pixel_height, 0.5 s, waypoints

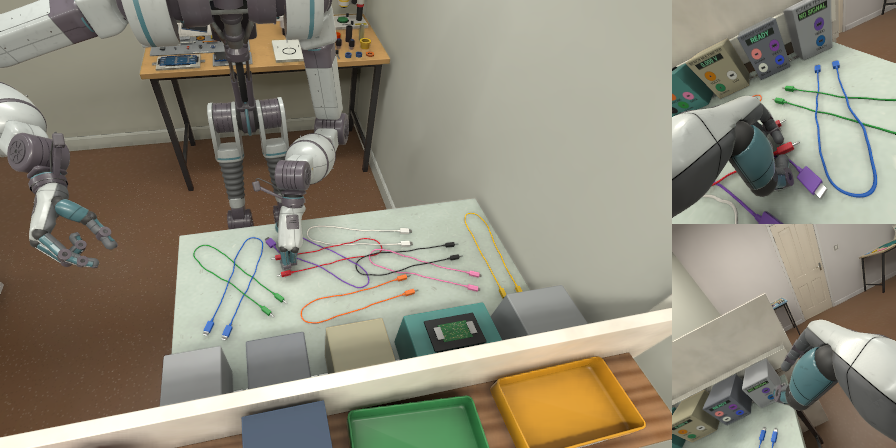R -455 654 467, 79 54 -29, -31 -5 -95, 16, tips 21 32 153, 23 83 155, 8 54 93. L -118 944 667, -17 98 -4, -25 0 97, 11, tips 22 -37 133, 26 -81 136, 9 -54 93. Base. Camera 943, 3 76 65, 100 -4 0

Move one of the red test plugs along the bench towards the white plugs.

R097251289500500500501t500500500i499500500m500500500 L282258000500500500497t502501501i501509500m500499500 B500500500
